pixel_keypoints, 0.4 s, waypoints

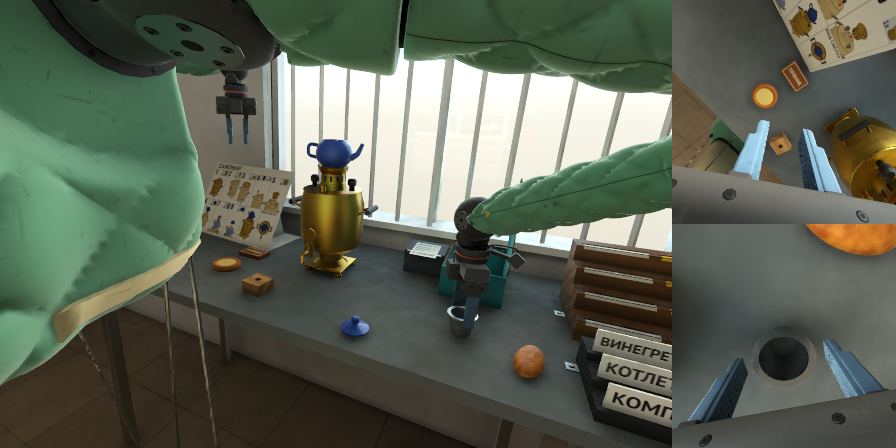R 277 189 734, -3 96 28, -11 28 -96, 80. L -295 -254 1017, -3 96 28, 97 -4 23, 32. Base. Camera 437, 3 -96 -28

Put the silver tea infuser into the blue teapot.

R633551498621615484629642517 L400310499411374499393373499 B500500500
